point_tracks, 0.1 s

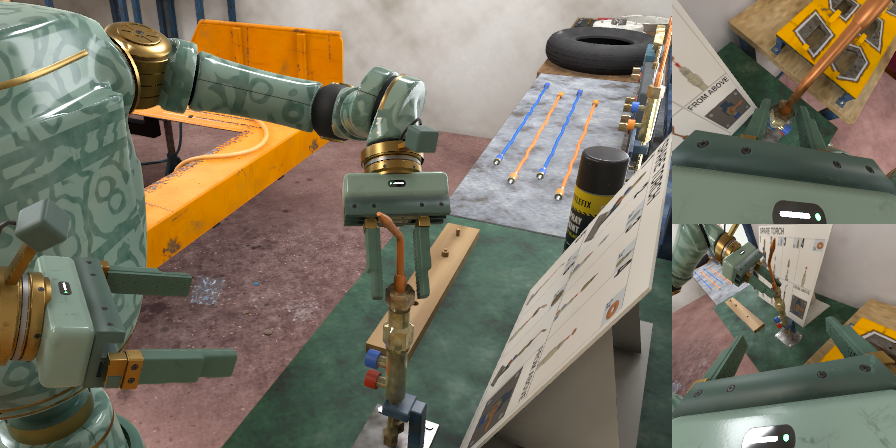R -117 80 515, 82 11 56, 47 42 -78, 110. L 67 66 647, 3 96 -27, -100 2 -4, 37. Base. Camera 602, -1 -88 -48
0: (37.6, 315.3, 0.448)
1: (173.9, 280.8, 0.565)
2: (219.9, 365.6, 0.464)
10: (392.3, 178.1, 0.680)
11: (371.9, 286.7, 0.646)
12: (425.8, 285.3, 0.649)
base: (0.000, 0.000, 0.000)

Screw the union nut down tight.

0: (37.5, 316.0, 0.448)
1: (173.9, 281.4, 0.565)
2: (219.8, 366.5, 0.464)
10: (361.2, 181.6, 0.670)
11: (373.7, 293.5, 0.634)
12: (420.5, 279.9, 0.656)
base: (0.000, 0.000, 0.001)
